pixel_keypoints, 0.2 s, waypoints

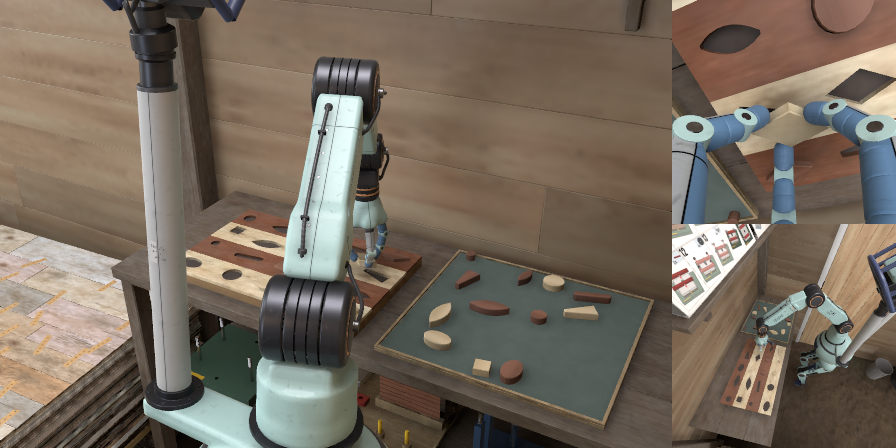R 67 72 1607, 4 88 47, -18 -46 87, 32, tips 0 -22 146, 23 13 147, -21 12 147. Base. Camera 904, -3 -88 -48

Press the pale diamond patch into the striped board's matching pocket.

R499463524505539529499529518t500502500i495499499m505498499 B500500500
